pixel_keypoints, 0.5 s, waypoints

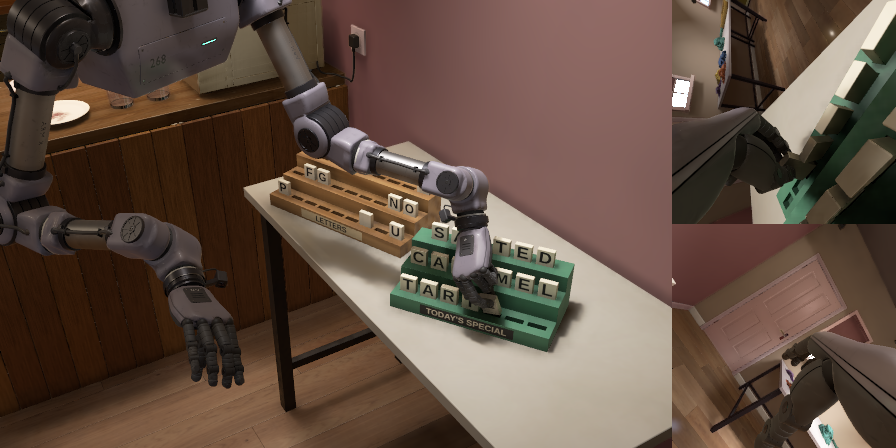R -181 225 1094, 5 99 -11, 59 -12 -80, 96, tips 15 -12 123, 26 105 124, 5 106 125, -16 106 122, -40 102 103. L 297 144 1451, 55 78 30, 53 -61 60, 8, tips 14 -36 124, 21 -59 125, 5 -59 126, -12 -42 56, -28 -39 51. Base. Camera 965, -4 -85 -52

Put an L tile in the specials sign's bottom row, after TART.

R376603499t500500500 L628535505653606504648615506t501489497i500505498m500506498r500499500l500499499 B500500500
